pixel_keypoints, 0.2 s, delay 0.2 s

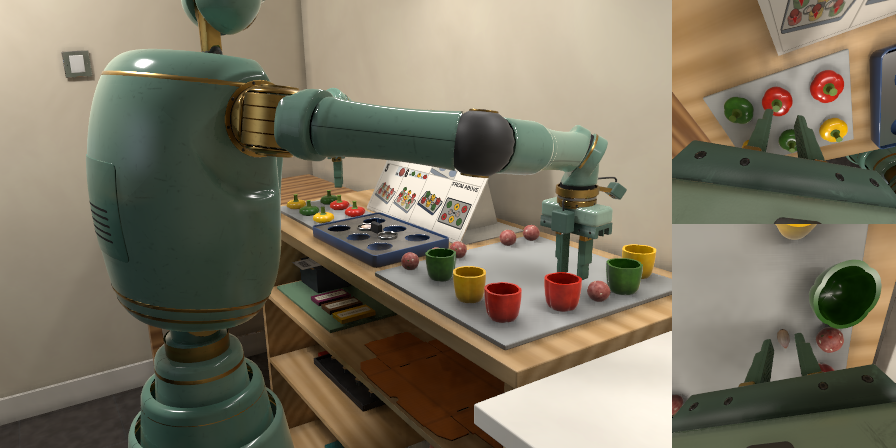R 418 80 1092, 5 96 27, 54 20 -81, 31. L 8 -117 1707, 5 96 27, -7 28 -96, 31. Base. Camera 1244, -6 -96 -27

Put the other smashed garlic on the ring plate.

R736486506724579500740588511 B500500500
